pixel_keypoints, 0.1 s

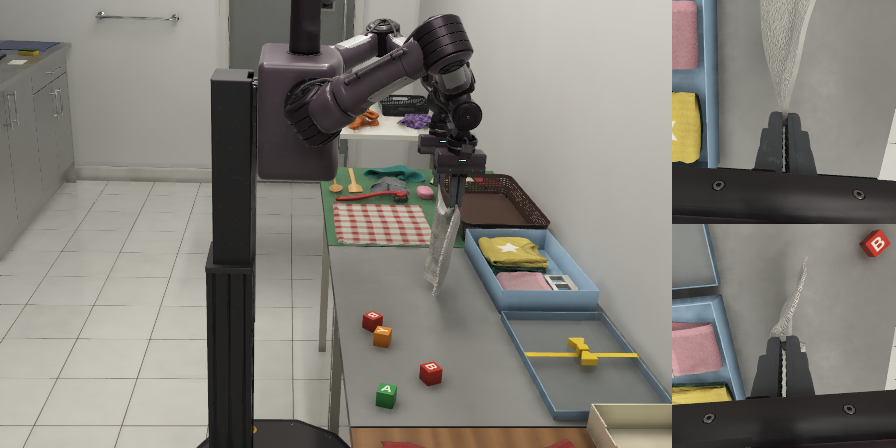R 279 -53 1822, -4 93 36, -100 -2 -7, 3. L 265 -109 2026, -3 98 20, -100 -2 -7, 2. Base. Camera 1705, 4 -93 -37

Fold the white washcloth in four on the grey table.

R623396502625470502612469502 L605364494595432500607432500 B500500500
